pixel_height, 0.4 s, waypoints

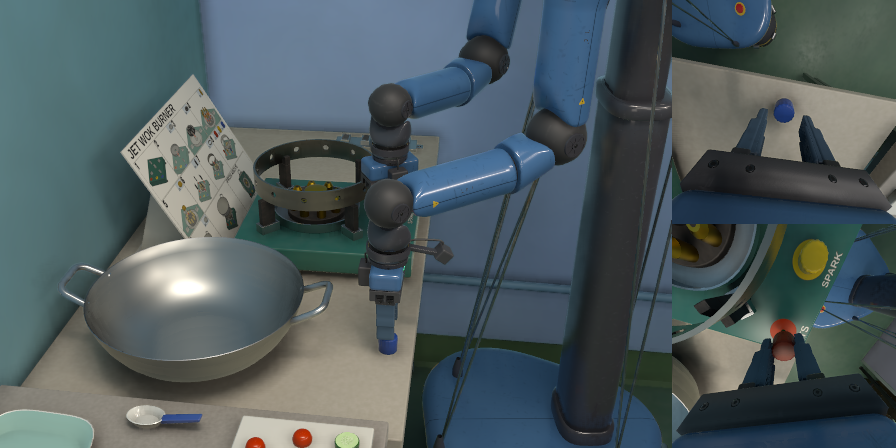R 86 746 1349, 1 100 1, 94 -1 35, 30. L 70 810 1106, 0 100 1, -16 1 -99, 45. Base. Camera 866, -1 49 87, 100 2 0

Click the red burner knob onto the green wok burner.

R388224104499500501470 L386321056499500500500 B500500500
